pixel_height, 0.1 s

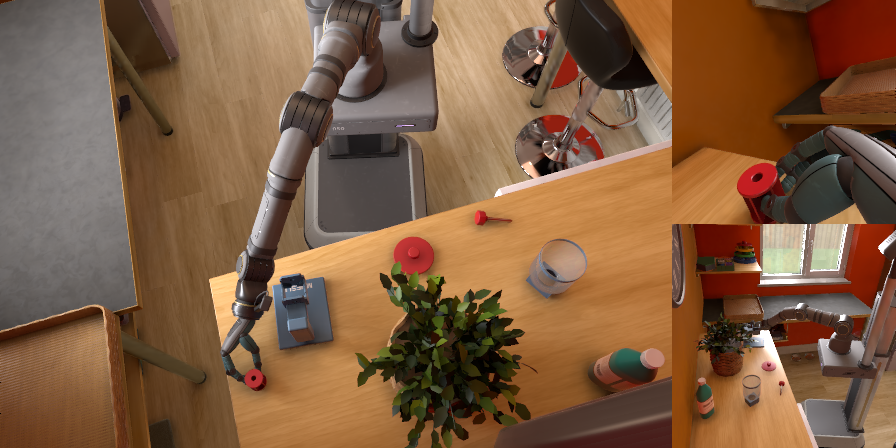R -260 1100 160, 41 47 -78, -89 0 -46, 14, tips 12 26 104, 19 53 106, 3 51 105. Camera 1124, -7 91 40, 100 8 0

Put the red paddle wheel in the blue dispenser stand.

R249373044499494508486t503515496i499488495m500495498
